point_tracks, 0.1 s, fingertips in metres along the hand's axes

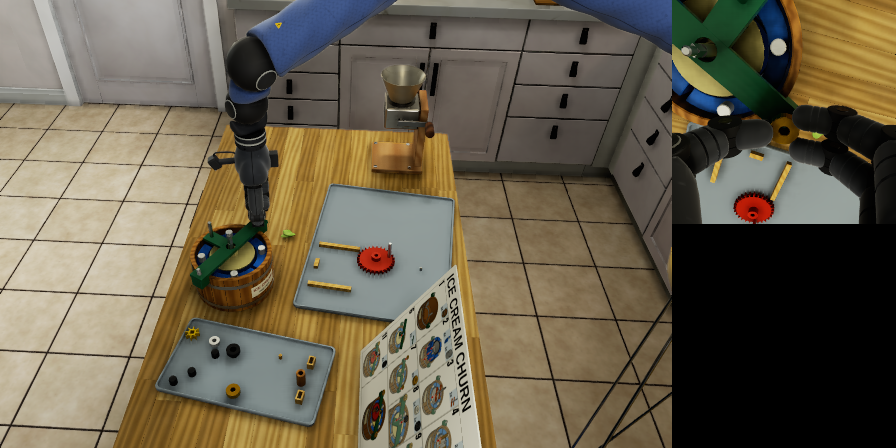R -165 -22 1237, -1 75 66, -13 -66 74, 14, tips 0 -21 159, 15 16 161, -15 16 161. Base. Camera 947, 1 -74 -67
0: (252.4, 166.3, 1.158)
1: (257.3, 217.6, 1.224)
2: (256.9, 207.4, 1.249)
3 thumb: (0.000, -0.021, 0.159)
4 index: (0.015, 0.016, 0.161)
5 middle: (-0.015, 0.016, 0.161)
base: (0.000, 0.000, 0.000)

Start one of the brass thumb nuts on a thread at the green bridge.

0: (252.8, 168.7, 1.162)
1: (257.6, 217.6, 1.234)
2: (257.3, 211.5, 1.249)
3 thumb: (0.000, -0.014, 0.156)
4 index: (0.015, 0.008, 0.156)
5 middle: (-0.015, 0.008, 0.156)
base: (0.000, 0.000, 0.001)
